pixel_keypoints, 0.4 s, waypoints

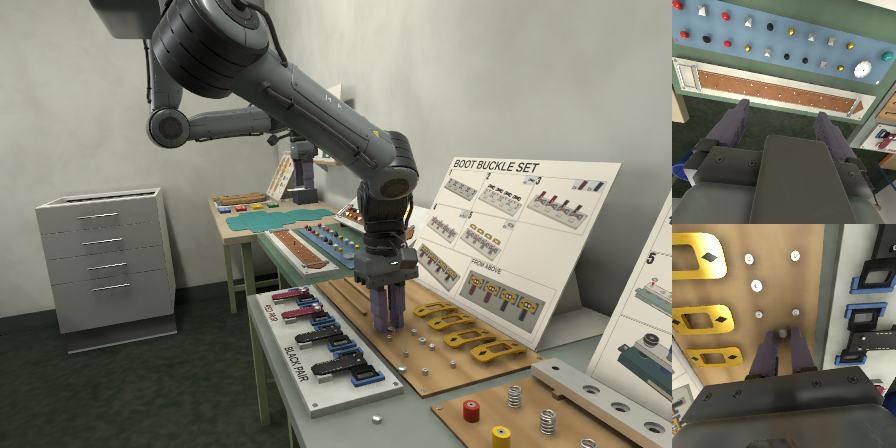R 88 163 724, 7 98 20, -90 15 -42, 21. L -94 -122 1285, 7 98 20, 33 17 -93, 94. Base. Camera 1130, -7 -98 -20

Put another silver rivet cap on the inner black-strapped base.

R549541499562640499542649500 L464377500 B500500500
